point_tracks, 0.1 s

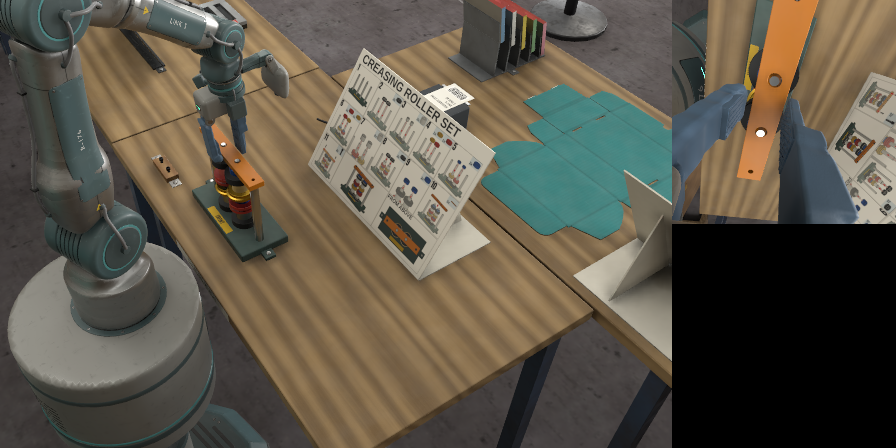R -197 -155 1437, 5 68 73, 84 -43 34, 38. Base. Camera 1111, 0 -70 -71
0: (226.9, 96.6, 1.349)
1: (223.3, 150.9, 1.427)
2: (249.2, 139.5, 1.447)
base: (0.000, 0.000, 0.000)

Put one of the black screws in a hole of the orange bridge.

0: (222.6, 76.5, 1.326)
1: (219.7, 131.6, 1.405)
2: (238.5, 123.6, 1.422)
